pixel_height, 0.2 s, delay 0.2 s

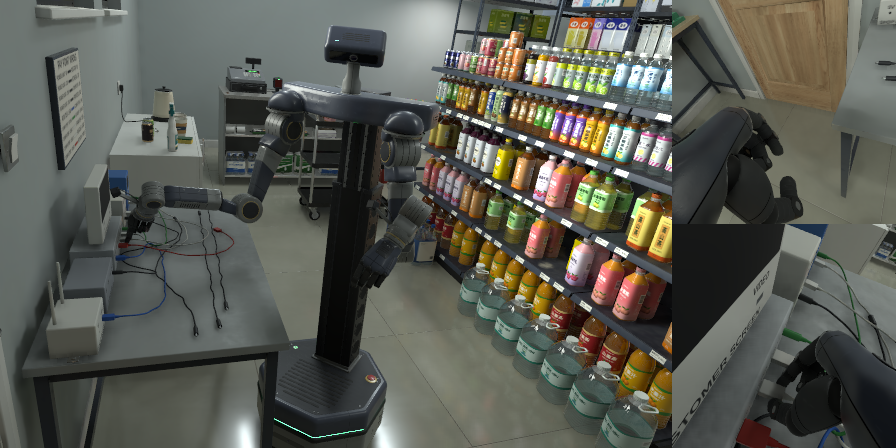R -622 707 1471, -34 93 -12, -29 2 96, 4, tips 15 33 124, 16 60 125, 6 44 73, -10 41 64, -21 39 59. L 118 597 1098, -30 94 16, 46 0 89, 14, tips 17 -27 107, 17 -68 108, 6 -44 74, -10 -40 66, -22 -39 59. Base. Camera 752, 4 37 93, 99 -10 0

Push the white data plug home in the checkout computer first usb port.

R127237045500500500496t502523491i504477490m500500495r500500495l501500496 L357283155500500500501t500501500i500500500m500500501r500500500l500500500 B500500500
